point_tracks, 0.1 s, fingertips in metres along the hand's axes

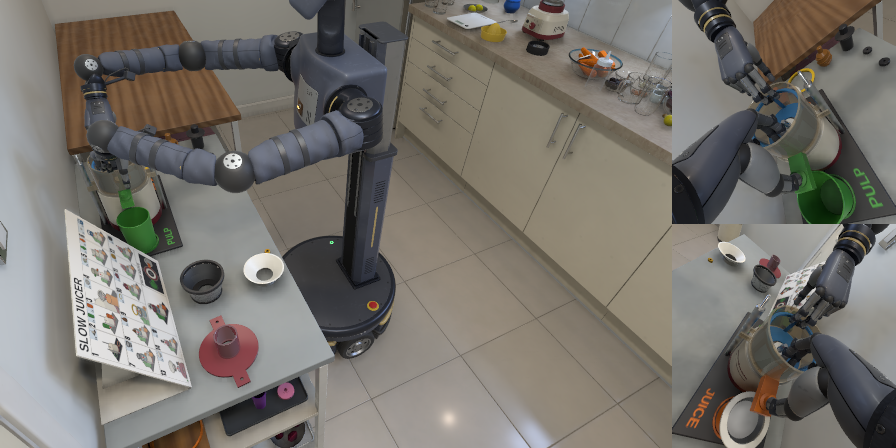R -659 -235 1295, -5 72 70, 35 67 -66, 52, tips 15 12 125, 24 79 125, 6 79 125, -10 40 66, -21 39 59. L -583 -129 1190, -6 71 70, 55 60 -57, 53, tips 15 -12 125, 24 -80 125, 6 -80 125, -10 -40 66, -21 -39 59. Base. Camera 1718, 4 -72 -69
0: (101.7, 108.3, 1.211)
1: (114.5, 137.9, 1.318)
2: (114.7, 151.1, 1.271)
3 thumb: (0.015, 0.012, 0.125)
4 index: (0.024, 0.079, 0.125)
5 middle: (0.006, 0.079, 0.125)
6 ring: (-0.010, 0.040, 0.066)
7 little: (-0.021, 0.039, 0.059)
10: (109.3, 139.1, 1.106)
11: (126.3, 183.5, 1.169)
12: (119.1, 169.2, 1.211)
13 thumb: (0.015, -0.012, 0.125)
14 index: (0.024, -0.080, 0.125)
15 middle: (0.006, -0.080, 0.125)
16 ring: (-0.010, -0.040, 0.066)
17 little: (-0.021, -0.039, 0.059)
base: (0.000, 0.000, 0.000)

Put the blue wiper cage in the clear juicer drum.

0: (101.7, 108.2, 1.210)
1: (114.5, 138.0, 1.316)
2: (114.7, 150.9, 1.270)
3 thumb: (0.015, 0.013, 0.125)
5 middle: (0.006, 0.076, 0.124)
6 ring: (-0.010, 0.041, 0.066)
10: (109.0, 139.0, 1.107)
11: (126.0, 183.2, 1.170)
12: (119.0, 169.4, 1.210)
14 index: (0.024, -0.079, 0.125)
15 middle: (0.005, -0.076, 0.124)
